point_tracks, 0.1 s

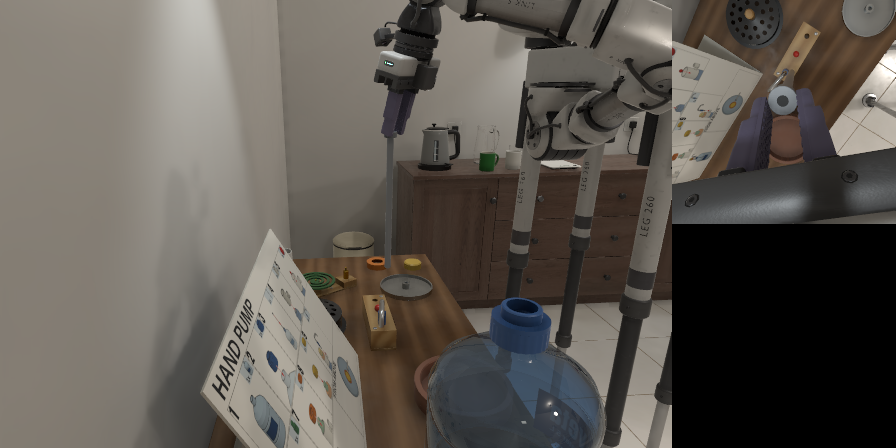R 100 -168 760, -18 86 48, 69 -24 69, 22. Base. Camera 504, -2 -95 -31
0: (411.1, 54.4, 0.703)
1: (385.5, 127.5, 0.746)
2: (399.8, 125.5, 0.775)
base: (0.000, 0.000, 0.000)

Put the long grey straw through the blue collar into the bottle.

0: (424.5, 36.0, 0.657)
1: (397.4, 115.3, 0.696)
2: (407.4, 113.7, 0.725)
